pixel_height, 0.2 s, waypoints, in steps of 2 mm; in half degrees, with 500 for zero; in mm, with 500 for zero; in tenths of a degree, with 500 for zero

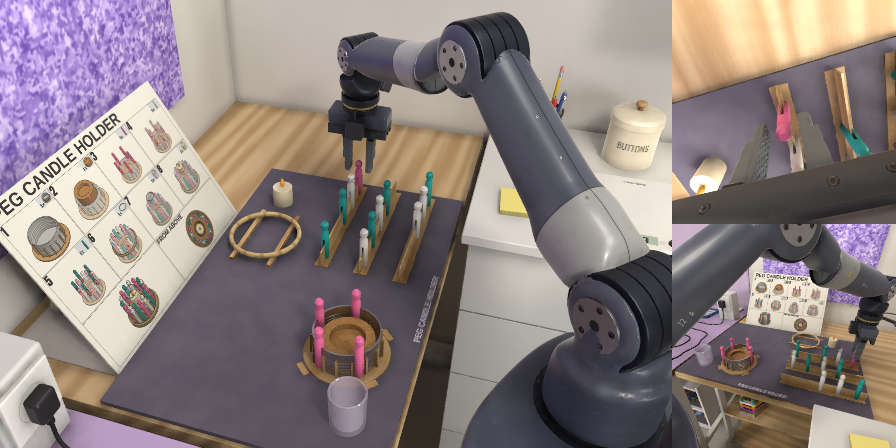R 41 685 1101, 0 100 0, 95 0 -30, 30. Base. Camera 1567, 0 60 80, 100 1 0

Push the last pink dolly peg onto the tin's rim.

R358166438500500500500 B500500500
